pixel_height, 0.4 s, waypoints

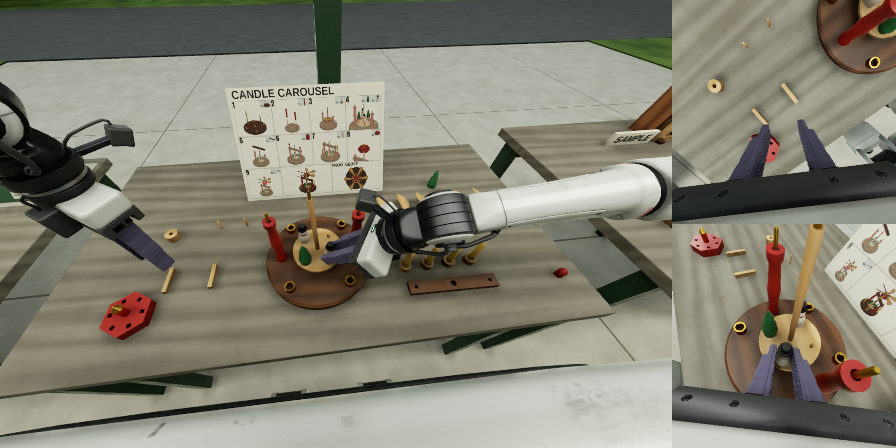R -10 424 256, -59 76 27, 40 -1 91, 24. L -329 352 204, 0 100 0, 91 0 -41, 46. Base. Head -6 52. Camera 500, 0 78 62, 100 0 0

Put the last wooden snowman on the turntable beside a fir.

R330252076500500500512 L152256147 B500500500
